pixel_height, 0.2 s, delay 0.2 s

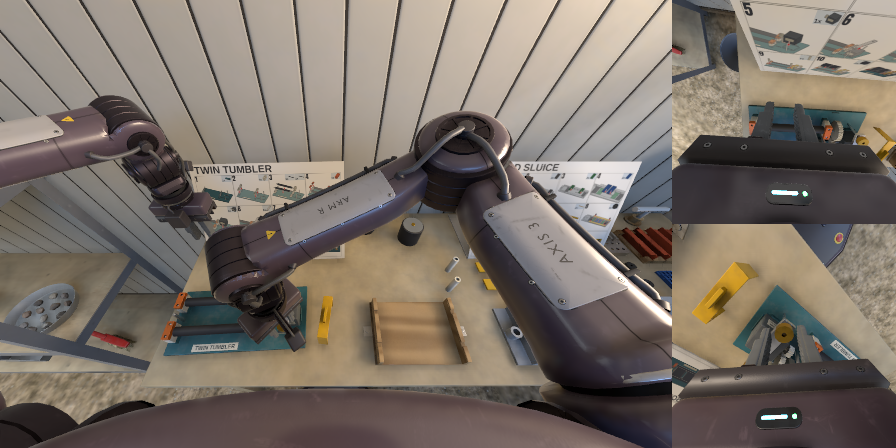R -120 527 149, 1 100 0, -67 1 -74, 34. L -332 451 344, 0 100 0, 100 0 3, 26. Base. Head 0 50. Camera 626, 0 77 64, 100 0 0

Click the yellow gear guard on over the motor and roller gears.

R294314148 L227248162500504500500 B500500500 E500500
